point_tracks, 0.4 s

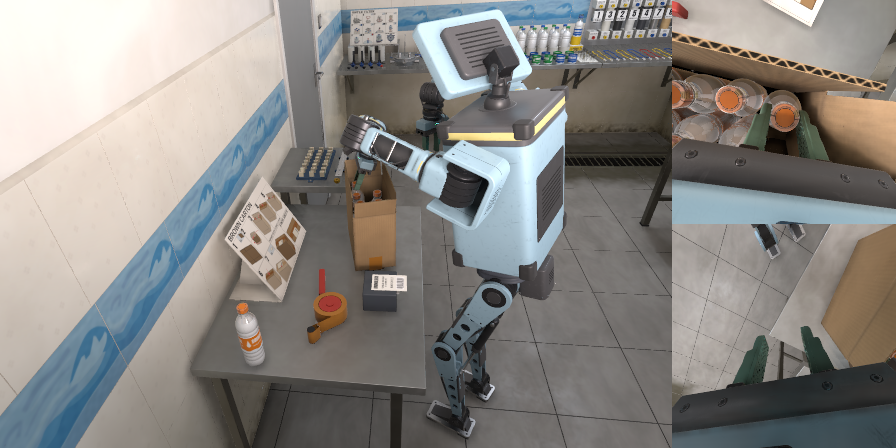R 350 -273 1589, 9 84 54, -83 36 -43, 42. L 80 -153 1672, -28 82 51, -7 -54 84, 31. Base. Camera 1044, -7 -83 -56
0: (431.2, 117.3, 1.524)
1: (436.2, 146.5, 1.602)
2: (423.9, 151.3, 1.576)
10: (365.4, 155.7, 1.611)
11: (355.0, 180.4, 1.693)
12: (356.4, 186.5, 1.651)
base: (0.000, 0.000, 0.000)

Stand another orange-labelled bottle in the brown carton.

0: (431.6, 117.0, 1.523)
1: (436.5, 146.3, 1.601)
2: (424.1, 151.1, 1.575)
10: (365.6, 157.8, 1.616)
11: (355.0, 181.6, 1.703)
12: (356.8, 189.2, 1.651)
